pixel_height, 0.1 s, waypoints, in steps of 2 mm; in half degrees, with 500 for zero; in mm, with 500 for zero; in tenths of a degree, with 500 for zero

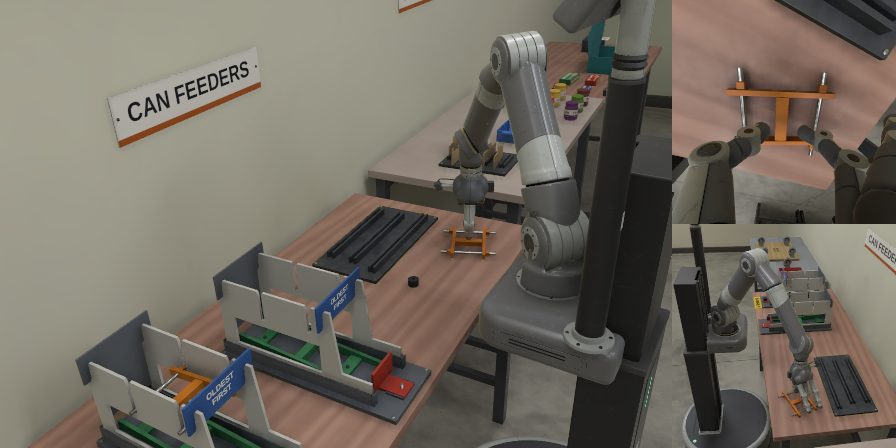R 334 887 1631, 1 100 7, 21 -7 98, 36, tips 0 -31 176, 30 125 157, 0 29 178, -30 124 157. Base. Camera 1748, -3 46 89, 100 7 0

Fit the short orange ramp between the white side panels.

R468233417500500500487t500507500i500500499m500494500r500500500 B500500500
